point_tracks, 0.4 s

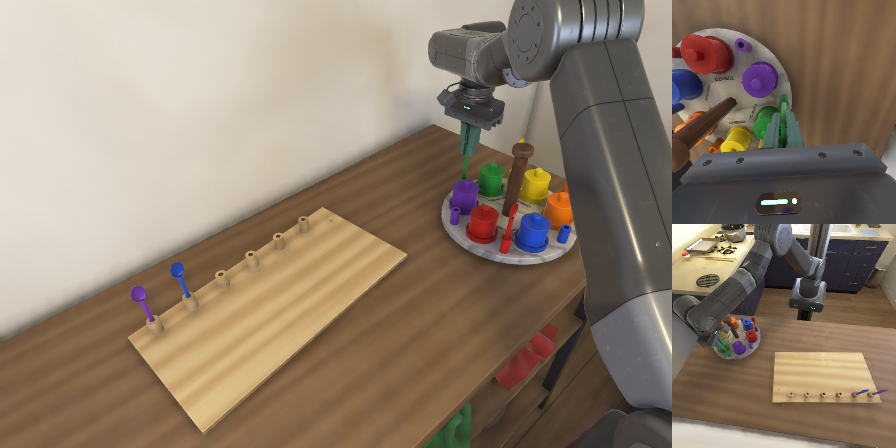R 290 -163 946, 7 77 64, -64 -46 62, 7. Base. Camera 631, -7 -77 -64
0: (474.5, 96.4, 0.869)
1: (472.1, 150.8, 0.938)
2: (461.8, 146.5, 0.954)
base: (0.000, 0.000, 0.000)

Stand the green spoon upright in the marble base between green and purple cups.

0: (474.5, 101.0, 0.877)
1: (470.8, 154.1, 0.947)
2: (463.2, 150.9, 0.959)
